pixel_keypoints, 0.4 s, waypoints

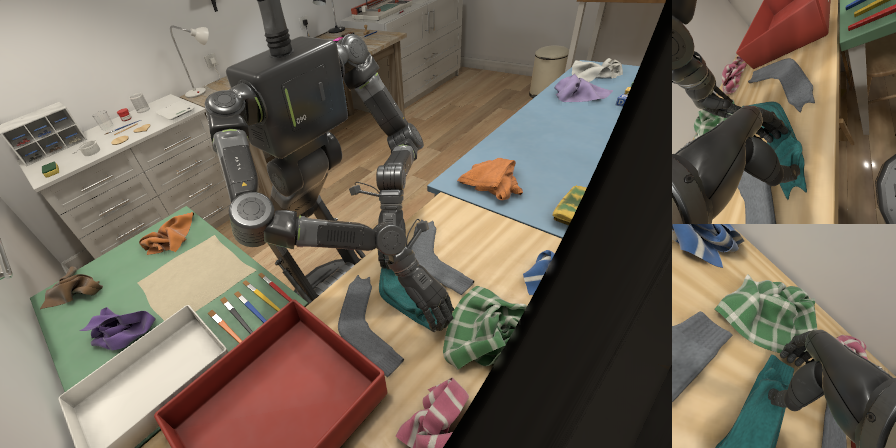R 230 211 934, 17 75 64, 67 39 -63, 53, tips 15 13 124, 21 81 125, 4 81 125, -12 81 122, -28 84 110. L 146 90 1097, 17 75 64, 20 -66 72, 53, tips 15 -13 125, 21 -80 125, 4 -81 125, -12 -81 122, -28 -83 109. Base. Camera 1619, -17 -75 -64

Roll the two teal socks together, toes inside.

R589559457577599464605625457t500499500i500502500m500502500r500501500l500501500 L545473485550509489548539482t500502500i500498500m500499500r500499500l500499500 B500500500
